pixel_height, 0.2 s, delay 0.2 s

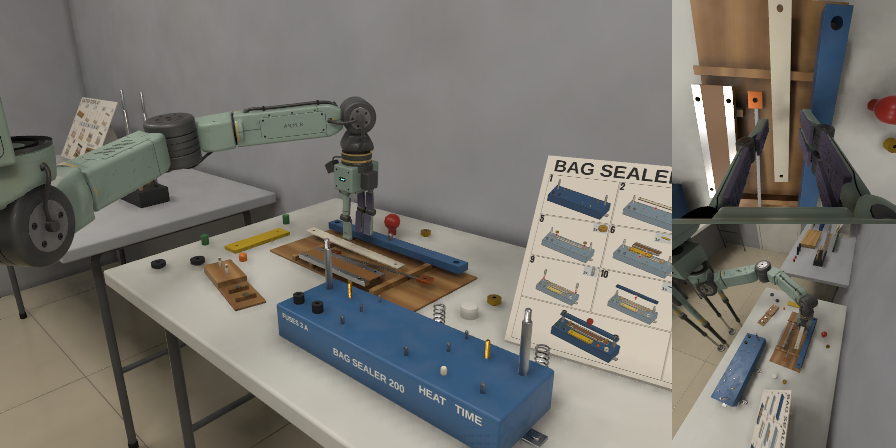R 27 402 1102, -4 100 3, 72 0 70, 39. Base. Camera 462, -1 33 94, 100 4 0

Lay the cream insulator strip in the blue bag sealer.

R355238036501500500500 B500500500
